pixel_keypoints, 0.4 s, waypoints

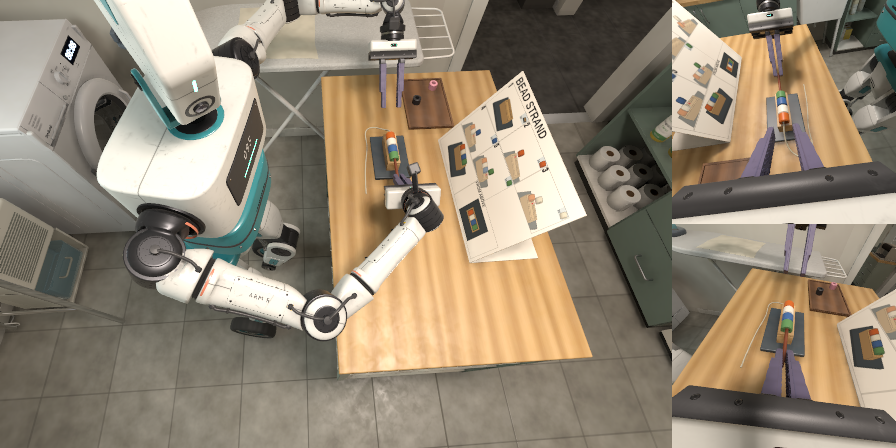R 177 -126 970, -5 -41 91, 100 -6 3, 7. L 163 -357 1019, 4 93 36, -100 5 -4, 34. Base. Camera 891, 1 -43 -90

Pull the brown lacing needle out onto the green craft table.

R577491463562465467568464467 L556214473546286474564285474 B500500500
